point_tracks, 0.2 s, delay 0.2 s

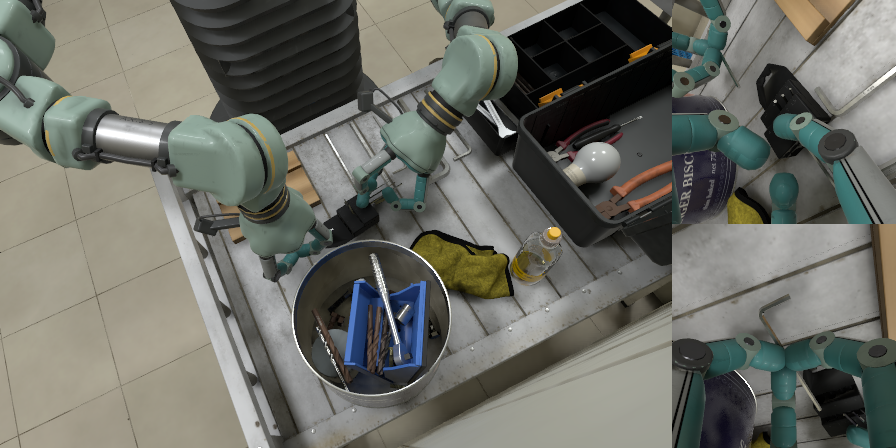R -57 44 666, 16 46 87, 43 -83 35, 0, tips 0 -7 132, 7 4 132, -7 4 132. L 43 -36 689, -58 68 44, -22 -65 73, 10, tips 0 0 146, 16 -10 109, -16 -9 108. Base. Camera 643, -12 -43 -90
0: (272.3, 213.9, 0.562)
1: (292.4, 259.2, 0.663)
2: (298.8, 247.4, 0.670)
3: (0.000, -0.007, 0.132)
4: (0.007, 0.004, 0.132)
5: (-0.007, 0.004, 0.132)
10: (416.8, 137.6, 0.636)
11: (361.2, 193.1, 0.699)
12: (366.4, 205.2, 0.678)
13: (0.000, 0.000, 0.146)
14: (0.016, -0.010, 0.109)
15: (-0.016, -0.009, 0.108)
base: (0.000, 0.000, 0.000)

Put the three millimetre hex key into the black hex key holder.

0: (282.1, 215.3, 0.574)
1: (300.3, 259.5, 0.675)
2: (306.6, 248.0, 0.682)
3: (0.000, -0.004, 0.130)
4: (0.003, 0.002, 0.129)
5: (-0.003, 0.001, 0.129)
10: (415.3, 142.0, 0.646)
11: (360.1, 193.5, 0.715)
12: (367.2, 210.7, 0.686)
13: (0.000, 0.018, 0.154)
14: (0.016, -0.010, 0.108)
15: (-0.016, -0.010, 0.108)
